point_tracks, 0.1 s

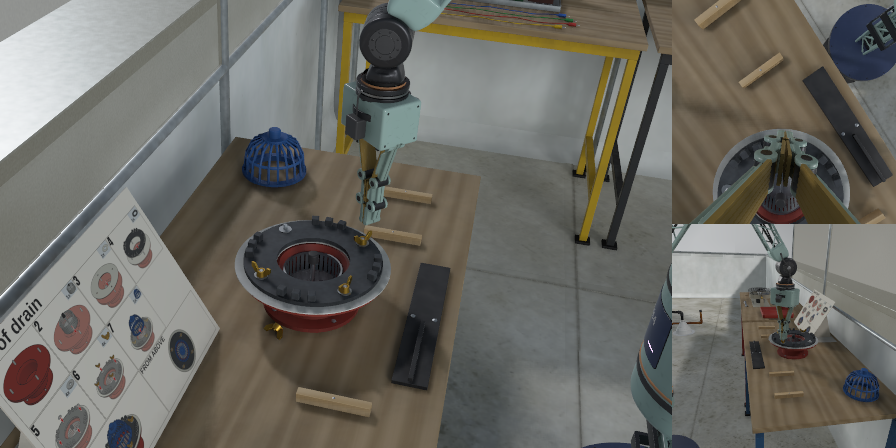R 63 -22 1457, -5 83 56, 56 49 -67, 0. Base. Camera 931, 5 -83 -55
0: (374.5, 154.2, 1.391)
1: (366.0, 208.7, 1.464)
2: (372.4, 213.9, 1.451)
base: (0.000, 0.000, 0.000)

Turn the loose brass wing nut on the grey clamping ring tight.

0: (374.1, 154.9, 1.389)
1: (361.6, 206.1, 1.471)
2: (376.3, 218.0, 1.440)
